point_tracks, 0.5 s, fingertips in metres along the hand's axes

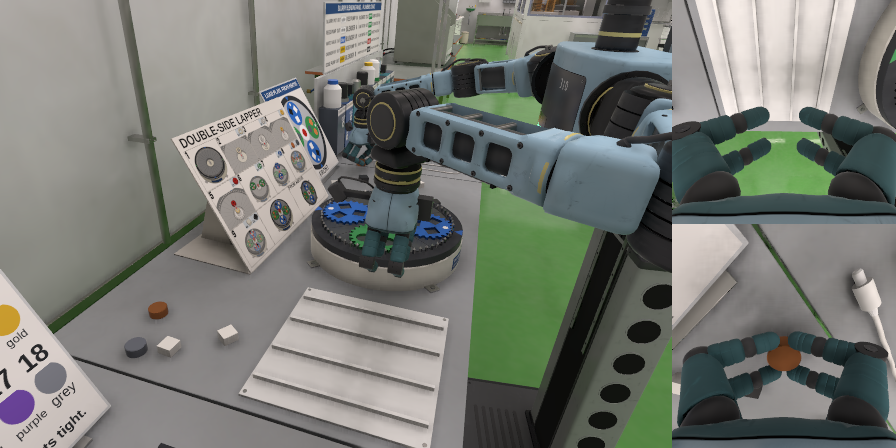R 82 -190 1415, -3 88 47, 83 -25 50, 6, tips 19 -11 108, 19 11 108, -19 10 107, -19 -10 108. L 74 67 622, -3 88 47, 30 -44 84, 25, tips 19 21 110, 19 -21 109, -19 -21 109, -19 21 109. Base. Camera 503, 3 -88 -47
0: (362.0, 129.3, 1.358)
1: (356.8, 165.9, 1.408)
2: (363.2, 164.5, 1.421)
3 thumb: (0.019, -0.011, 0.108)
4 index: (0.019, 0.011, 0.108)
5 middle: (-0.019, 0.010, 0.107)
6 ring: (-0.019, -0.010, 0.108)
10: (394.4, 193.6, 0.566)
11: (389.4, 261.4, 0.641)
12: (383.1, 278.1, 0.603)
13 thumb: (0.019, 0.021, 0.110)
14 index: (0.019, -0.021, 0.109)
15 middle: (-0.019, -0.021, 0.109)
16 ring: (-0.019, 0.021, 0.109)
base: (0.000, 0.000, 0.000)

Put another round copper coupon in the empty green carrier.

0: (366.1, 125.4, 1.238)
1: (360.8, 165.4, 1.291)
2: (366.6, 164.5, 1.299)
3 thumb: (0.019, -0.005, 0.103)
4 index: (0.019, 0.001, 0.099)
5 middle: (-0.019, 0.002, 0.101)
6 ring: (-0.019, -0.001, 0.100)
10: (394.5, 193.7, 0.565)
11: (389.5, 261.5, 0.641)
12: (383.2, 278.2, 0.603)
base: (0.000, 0.000, 0.001)
